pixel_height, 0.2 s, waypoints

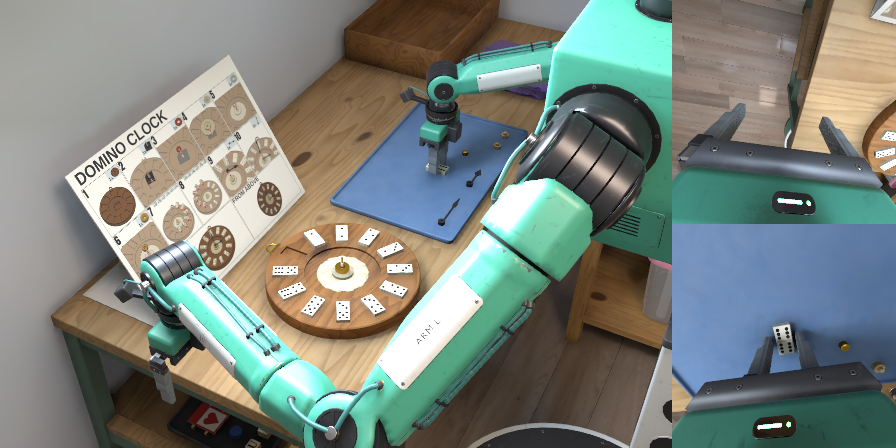R 206 1128 1567, 0 100 -1, 50 1 87, 34. L -247 1033 895, 0 100 0, 49 0 87, 110. Base. Camera 1155, -1 64 77, 100 2 0

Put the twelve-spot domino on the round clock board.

R437163026500500500481 L191367122 B500500500
